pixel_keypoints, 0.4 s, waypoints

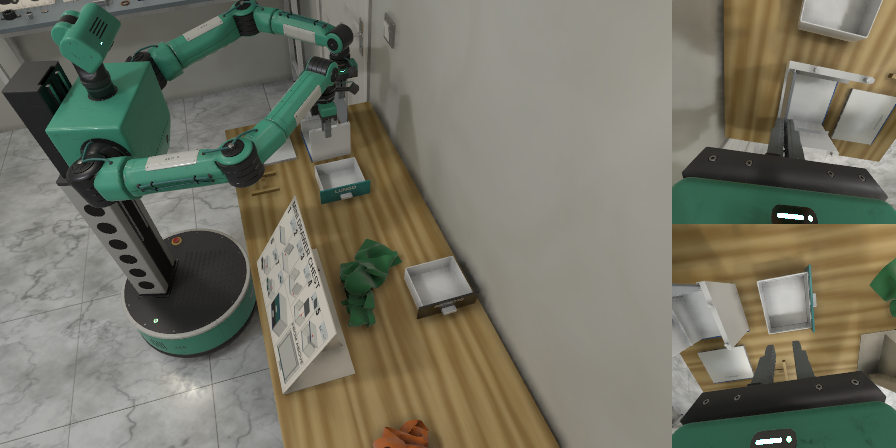R -30 -296 1406, 4 63 78, 28 74 -61, 25. L 18 -462 1584, 3 63 78, -96 24 -15, 3. Base. Camera 1148, -4 -63 -78

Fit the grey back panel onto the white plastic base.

R487311500488352500491366500 L503279526503324524506323523
